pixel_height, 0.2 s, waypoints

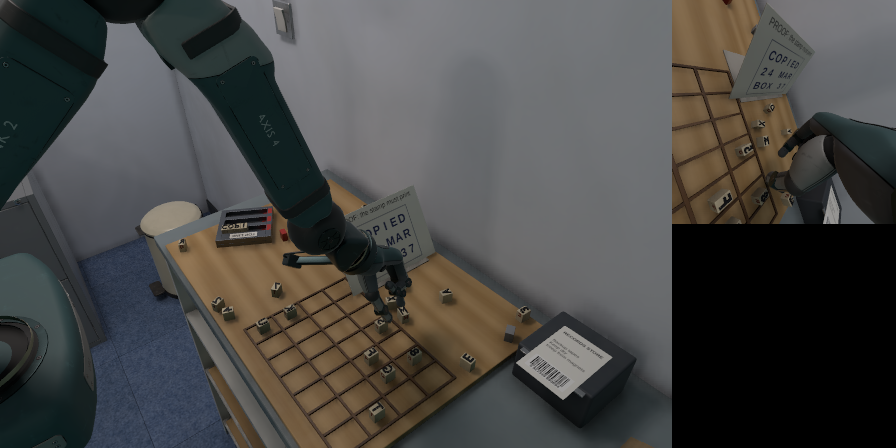R 58 566 555, 24 94 -24, 58 5 81, 15, tips 15 26 124, 16 68 126, 6 43 74. Base. Camera 655, -4 58 81, 100 6 0

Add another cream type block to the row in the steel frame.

R456335071499510499501t500500500i500500500m500501499 B500500500
